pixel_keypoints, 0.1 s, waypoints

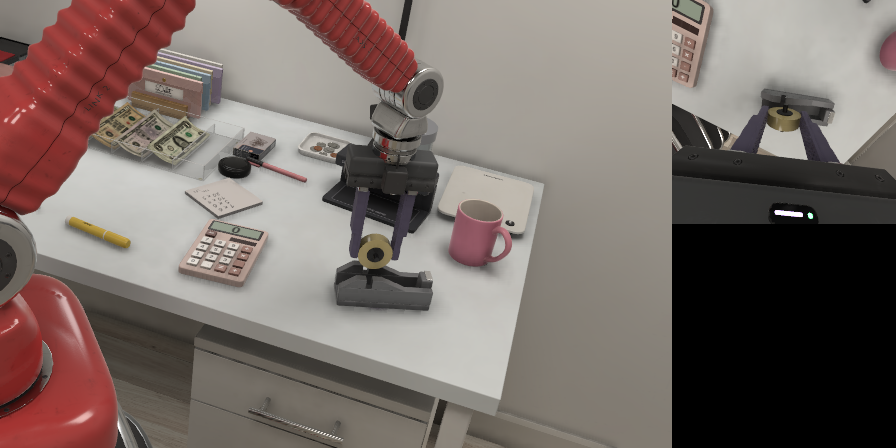R 60 39 1299, -14 85 50, 98 7 17, 53. Camera 784, 14 -85 -51

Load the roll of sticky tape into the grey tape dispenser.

R547442502515541502554545501
